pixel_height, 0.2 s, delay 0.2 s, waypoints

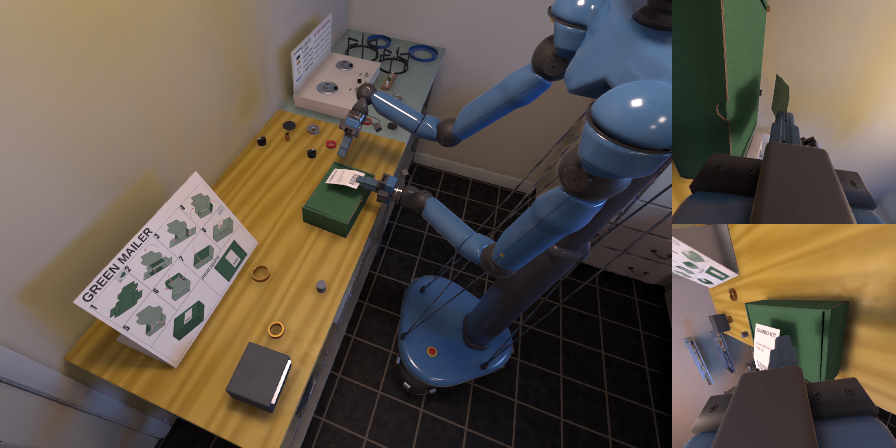R 45 848 995, -38 70 -60, 21 70 69, 0. L 109 863 869, -91 0 41, 0 -100 0, 0. Base. Camera 1003, 2 79 62, 100 -3 0

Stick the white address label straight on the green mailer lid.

R341152156 L358182126500501500499 B500500500
